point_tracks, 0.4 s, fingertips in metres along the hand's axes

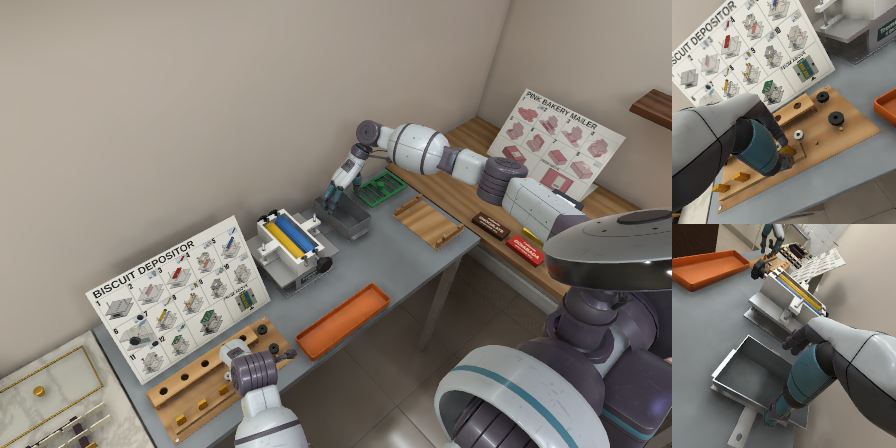R 26 -85 1582, -8 64 76, -75 46 -47, 114, tips 21 -9 153, 34 125 155, 9 125 155. L -245 393 1194, -5 68 73, 65 57 -49, 6, tips 22 -40 154, 24 -78 155, 9 -54 93. Base. Camera 2052, 4 -68 -73
0: (345.7, 173.7, 1.491)
1: (356.3, 190.4, 1.614)
2: (327.8, 207.1, 1.551)
3 thumb: (0.021, -0.009, 0.153)
4 index: (0.034, 0.125, 0.155)
5 middle: (0.009, 0.125, 0.155)
10: (236.9, 350.2, 1.107)
11: (244.6, 375.6, 1.188)
12: (239.2, 368.4, 1.200)
13 thumb: (0.022, -0.040, 0.154)
14 index: (0.024, -0.078, 0.155)
15 middle: (0.009, -0.054, 0.093)
base: (0.000, 0.000, 0.000)

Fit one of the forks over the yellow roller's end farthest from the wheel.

0: (345.7, 173.7, 1.491)
1: (356.3, 190.4, 1.613)
2: (327.8, 207.1, 1.551)
3 thumb: (0.021, -0.009, 0.154)
4 index: (0.034, 0.124, 0.155)
10: (236.9, 350.2, 1.107)
11: (244.0, 374.8, 1.189)
12: (239.8, 369.2, 1.199)
13 thumb: (0.021, -0.048, 0.154)
14 index: (0.024, -0.068, 0.155)
